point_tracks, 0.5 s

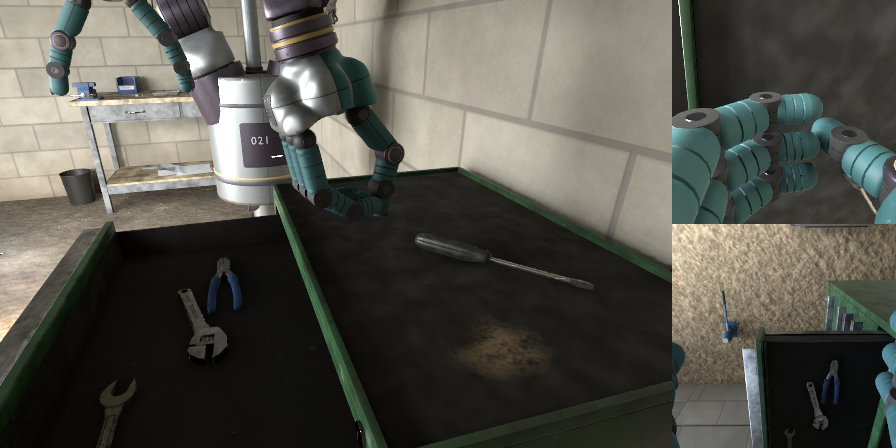R -422 -289 809, 1 91 41, 97 -12 23, 202, tips 0 -119 232, 37 116 235, 0 116 235, -37 116 235. L 26 -20 628, 27 86 43, 89 -39 23, 0, tips 0 44 233, 37 20 210, 0 20 209, -37 21 209. Camera 395, -1 -91 -40
0: (109.7, 11.0, 0.761)
1: (61.9, 80.6, 0.784)
2: (182.4, 76.8, 0.835)
3: (0.000, -0.119, 0.232)
4: (0.037, 0.116, 0.235)
5: (0.000, 0.116, 0.235)
6: (-0.037, 0.116, 0.235)
10: (330.5, 135.9, 0.576)
11: (357.1, 207.5, 0.630)
12: (345.8, 212.4, 0.625)
13: (0.000, 0.044, 0.233)
14: (0.037, 0.020, 0.210)
15: (0.000, 0.020, 0.209)
16: (-0.037, 0.021, 0.209)

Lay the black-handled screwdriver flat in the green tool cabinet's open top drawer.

0: (109.8, 11.1, 0.761)
1: (61.8, 80.5, 0.784)
2: (182.4, 76.9, 0.835)
10: (330.6, 136.1, 0.576)
11: (363.0, 205.1, 0.632)
12: (339.9, 215.1, 0.623)
13: (0.000, 0.059, 0.233)
14: (0.037, 0.010, 0.217)
15: (0.000, 0.010, 0.216)
16: (-0.037, 0.011, 0.216)
